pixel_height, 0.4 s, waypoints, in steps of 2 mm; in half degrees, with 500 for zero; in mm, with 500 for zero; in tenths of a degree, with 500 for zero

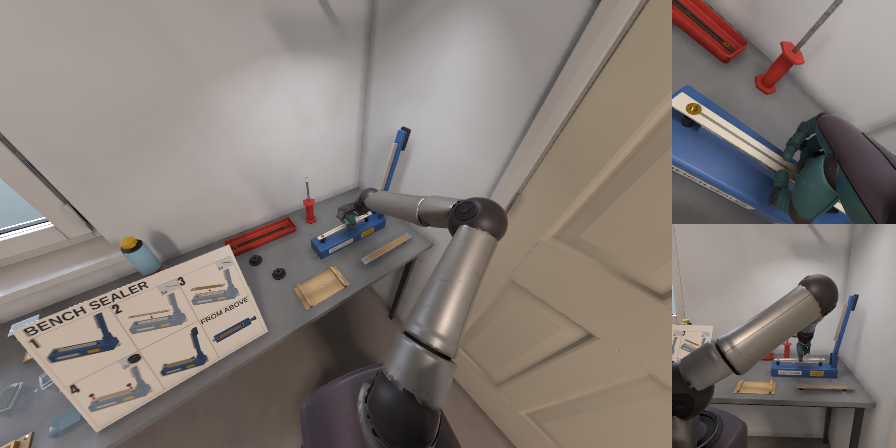R 44 642 696, 3 100 4, -55 -2 84, 5, tips 18 32 106, 18 60 108, 7 44 67, -10 41 59, -21 40 54. Base. Camera 1461, 0 67 74, 100 0 0

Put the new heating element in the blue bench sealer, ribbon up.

R345226407500500500495t500502498i501495497m500500500r500500500l501500501 B500500500
